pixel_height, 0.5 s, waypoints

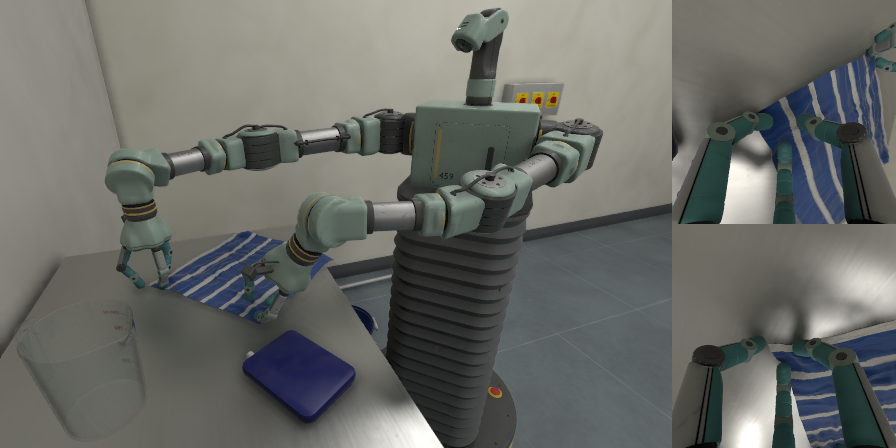R -389 431 668, 0 100 0, 95 0 31, 32, tips 0 -32 147, 18 10 146, -17 9 146. L -144 426 576, -55 82 16, -79 -57 24, 33, tips 0 26 147, 22 -11 146, -21 -11 146. Camera 446, 0 41 91, 100 0 0

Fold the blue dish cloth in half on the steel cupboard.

R159279012500500500483t500510500i493496500m508496500 L264303015500500500484t500490499i492502501m508503501
